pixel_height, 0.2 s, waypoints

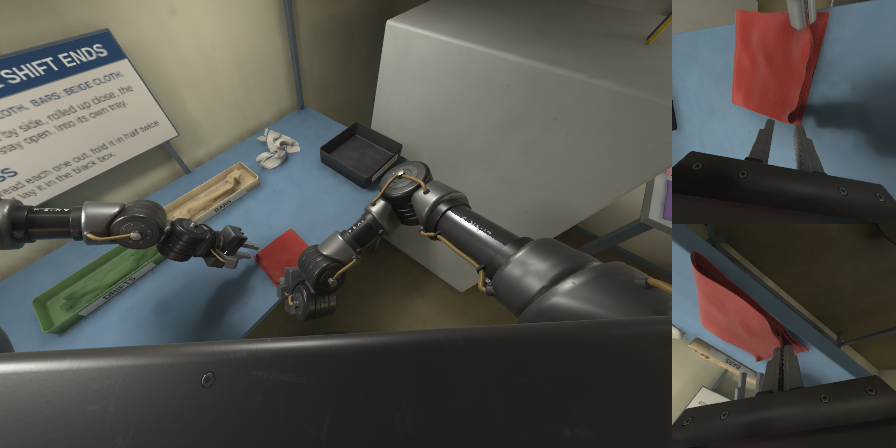R -151 643 210, -51 74 43, 2 52 -86, 3. L -259 617 298, 37 88 30, -67 47 -57, 28. Base. Head -3 57. Camera 671, 0 84 54, 100 0 0

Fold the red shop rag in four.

R283281029500500500503 L246249067 B500500500
